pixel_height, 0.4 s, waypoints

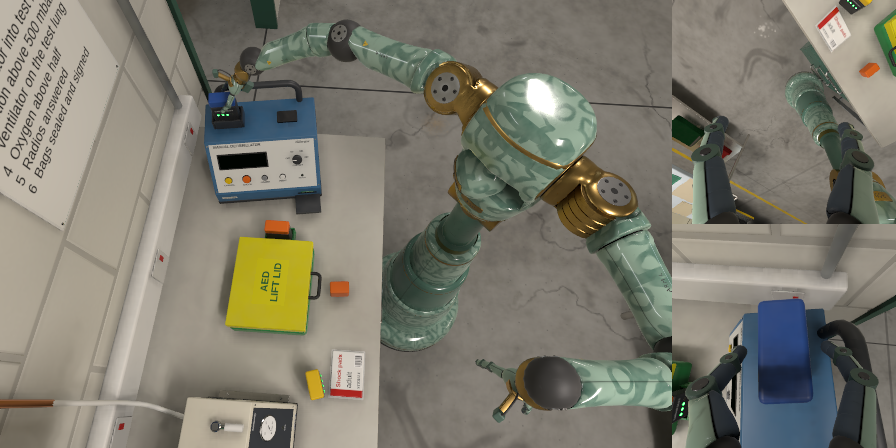R -305 944 762, -61 79 -5, -8 0 100, 59, tips 0 -35 96, 0 35 97. L 282 750 20, 0 100 0, -66 0 75, 83, tips 0 50 96, 0 -49 97. Camera 1245, 1 92 38, 100 -1 0

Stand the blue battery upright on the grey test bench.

R222099301500500500489t500507500i500495499 L501385494500500500500
